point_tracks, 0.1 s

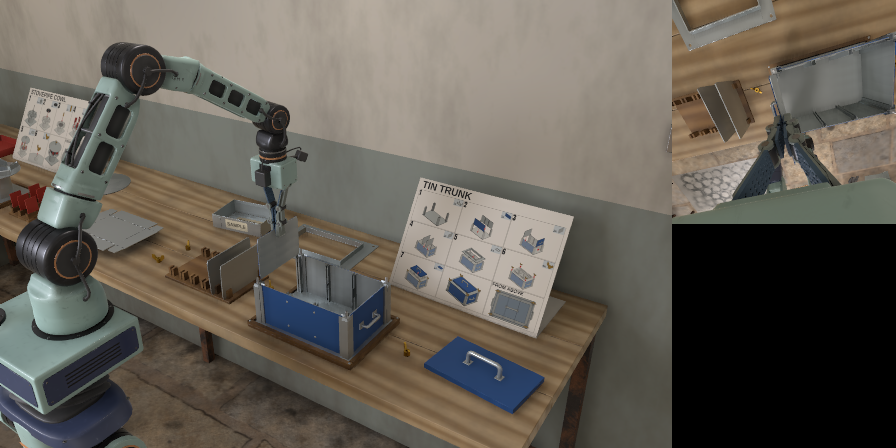R -142 9 1613, 2 89 45, 82 25 -52, 1. Base. Camera 972, -3 -89 -45
0: (273.9, 181.5, 1.559)
1: (273.6, 225.7, 1.619)
2: (280.3, 227.8, 1.608)
base: (0.000, 0.000, 0.000)

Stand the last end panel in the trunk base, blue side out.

0: (274.3, 187.2, 1.566)
1: (274.0, 231.0, 1.625)
2: (280.3, 233.1, 1.615)
